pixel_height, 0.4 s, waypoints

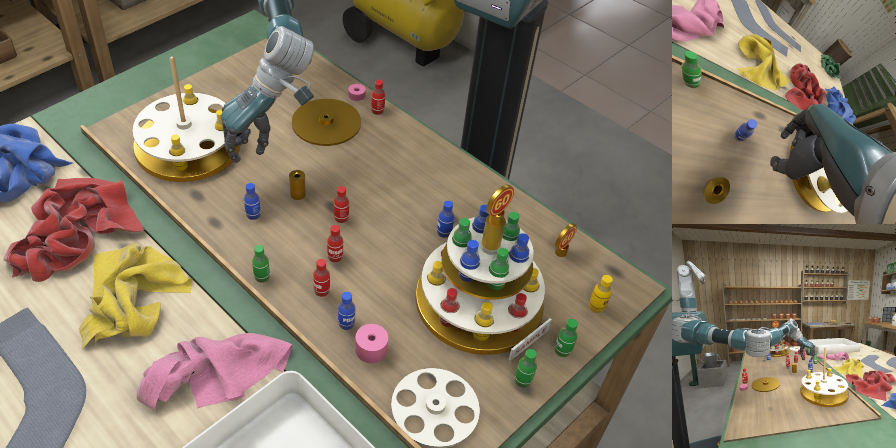R -173 1071 1170, 0 100 -1, -89 0 -46, 19, tips 15 23 125, 15 71 125, 7 43 74, -10 40 66, -22 39 59. Base. Camera 1193, 0 74 67, 100 0 0

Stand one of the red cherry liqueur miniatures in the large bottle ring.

R322162145500500500501t500500500i500500500m499500500r500500499l500500500 B500500500
